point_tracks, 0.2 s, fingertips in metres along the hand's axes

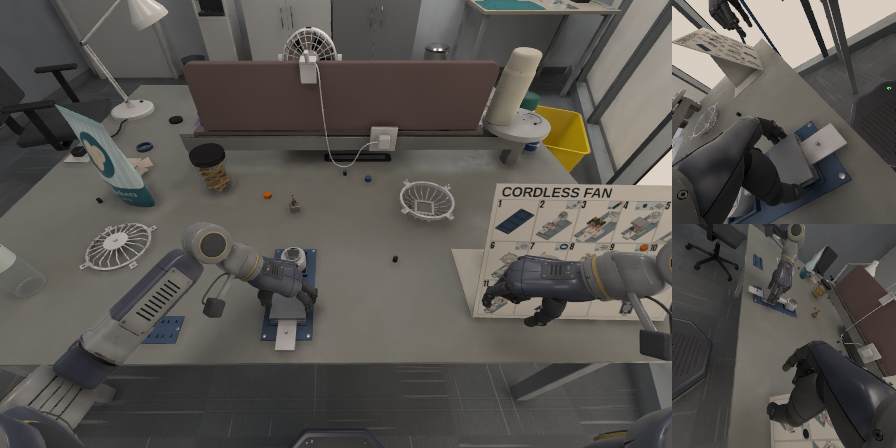R 300 151 501, 0 67 74, -87 -37 33, 34, tips 15 13 124, 15 81 125, 6 43 74, -10 40 66, -22 39 60. L -106 178 637, 0 66 75, -100 1 0, 70, tips 15 -5 124, 24 -90 125, 6 -90 125, -11 -43 56, -22 -42 51. Base. Head 0 48. Camera 625, 0 -67 -74
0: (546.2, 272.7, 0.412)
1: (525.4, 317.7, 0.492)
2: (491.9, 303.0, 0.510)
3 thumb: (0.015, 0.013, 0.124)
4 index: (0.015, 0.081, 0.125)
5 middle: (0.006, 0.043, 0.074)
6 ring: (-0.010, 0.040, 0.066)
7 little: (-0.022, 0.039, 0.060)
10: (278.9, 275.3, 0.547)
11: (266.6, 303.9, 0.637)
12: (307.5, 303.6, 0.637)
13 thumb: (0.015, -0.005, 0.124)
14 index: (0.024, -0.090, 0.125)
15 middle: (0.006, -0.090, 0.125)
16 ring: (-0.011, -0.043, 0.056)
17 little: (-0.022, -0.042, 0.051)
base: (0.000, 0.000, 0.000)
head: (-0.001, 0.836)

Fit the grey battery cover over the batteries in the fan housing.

0: (546.2, 272.8, 0.411)
1: (525.4, 317.7, 0.492)
2: (492.1, 303.1, 0.510)
3 thumb: (0.015, 0.012, 0.124)
5 middle: (0.006, 0.044, 0.074)
10: (279.7, 275.6, 0.548)
11: (270.6, 304.1, 0.638)
12: (304.9, 303.9, 0.638)
13 thumb: (0.017, -0.029, 0.122)
14 index: (0.023, -0.078, 0.125)
15 middle: (0.005, -0.078, 0.124)
16 ring: (-0.010, -0.043, 0.056)
head: (-0.003, 0.836)
